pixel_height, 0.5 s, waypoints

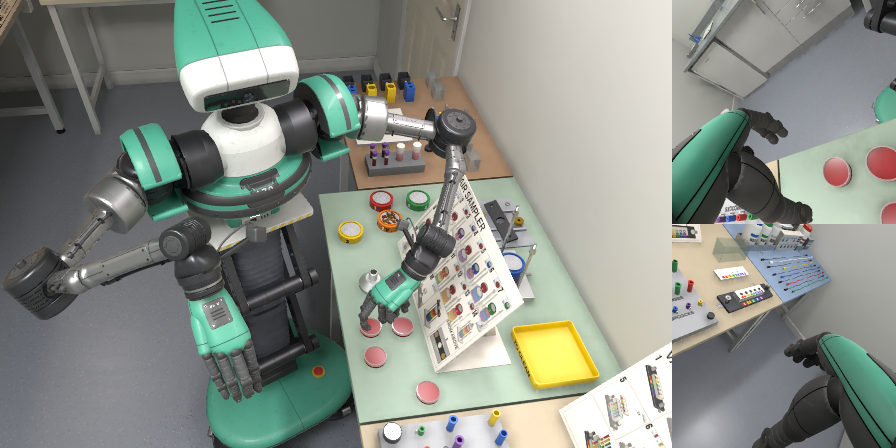R -144 779 445, 0 100 0, 50 0 -87, 96, tips 15 -12 123, 21 106 124, 4 106 125, -13 107 122, -28 104 102. L 126 1016 690, 5 99 -11, 91 0 42, 82, tips 15 2 124, 24 -95 125, 6 -95 125, -10 -40 66, -22 -39 60. Base. Camera 1188, 1 72 69, 100 -2 0

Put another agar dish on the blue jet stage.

R238357408 L374344063499500500501t500500500i500500500m500500500r500500500l500500500
